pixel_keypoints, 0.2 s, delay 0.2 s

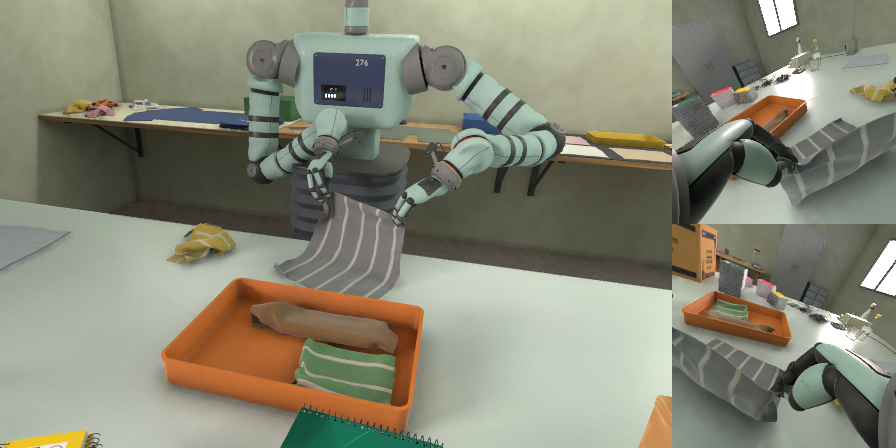R -23 -66 1050, 24 97 5, -65 20 -73, 0, tips 6 44 99, 17 33 100, 4 47 107. L 132 -11 927, -41 70 58, 65 -22 73, 0, tips 12 -40 101, 18 -42 105, 4 -45 105. Base. Camera 470, 3 -93 -37

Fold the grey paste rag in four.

R475387494490459495485461495t510522486i499490493m501484491 L589428494563491495557494495t505474483i497522487m501512493
